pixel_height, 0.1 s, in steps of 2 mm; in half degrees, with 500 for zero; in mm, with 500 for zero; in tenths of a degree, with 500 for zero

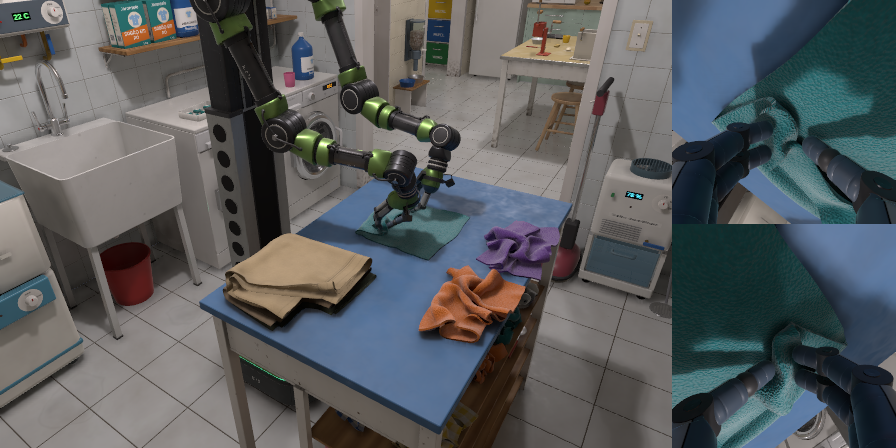R 123 748 1265, -42 87 28, -90 -34 -28, 15, tips 0 -16 144, 12 16 146, -12 16 146. L 224 747 1392, -41 87 29, 5 34 -94, 25, tips 0 25 146, 12 -18 146, -12 -18 146. Base. Camera 1638, -2 51 86, 100 3 0

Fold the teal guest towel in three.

R385223446500500500512t500494501i500505501m500506501 L413201447500500500505t500500499i500494500m500494500 B500500500
